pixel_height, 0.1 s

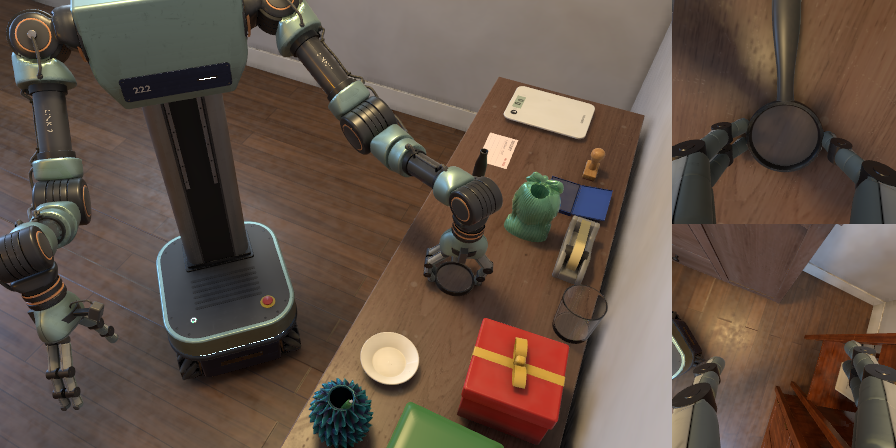R -412 872 479, 24 93 -28, -11 -26 -96, 126, tips 0 -75 146, 12 74 147, -12 74 147. L 249 948 731, 1 100 6, 98 1 -20, 77, tips 0 49 146, 12 -45 146, -12 -46 146. Camera 964, 0 73 68, 100 0 0

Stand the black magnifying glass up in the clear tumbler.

R091365092 L454275015500500499485t500486499i500515499m500513500
